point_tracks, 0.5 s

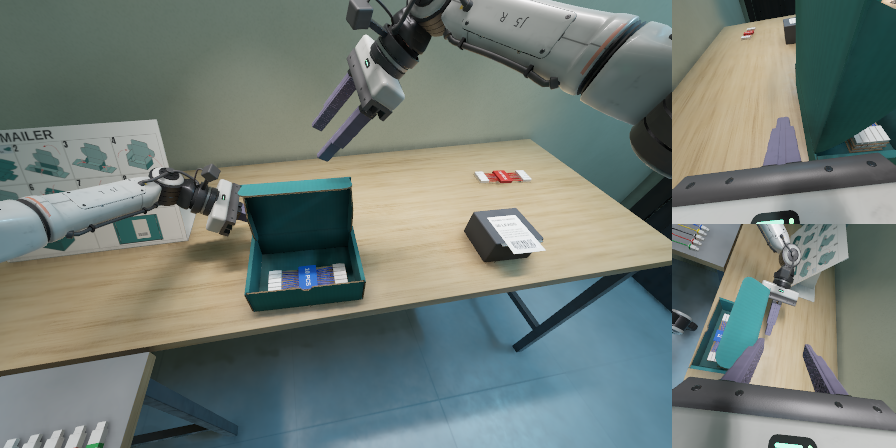R -25 -164 504, -60 47 65, -16 -87 47, 70. L -134 4 658, 81 30 50, 16 71 -69, 0. Base. Head 1 46. Camera 1316, 0 -70 -72
0: (363.8, 87.1, 0.426)
1: (325.2, 154.9, 0.483)
2: (318.6, 121.1, 0.525)
10: (233.2, 208.5, 0.598)
11: (281.5, 227.3, 0.651)
12: (281.3, 221.6, 0.665)
base: (0.000, 0.000, 0.000)
head: (0.019, 0.801)

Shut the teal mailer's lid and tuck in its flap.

0: (303.8, 94.0, 0.419)
1: (271.6, 161.8, 0.476)
2: (269.3, 126.7, 0.518)
10: (234.6, 209.6, 0.599)
11: (282.6, 228.1, 0.653)
12: (282.3, 222.4, 0.667)
head: (0.021, 0.799)
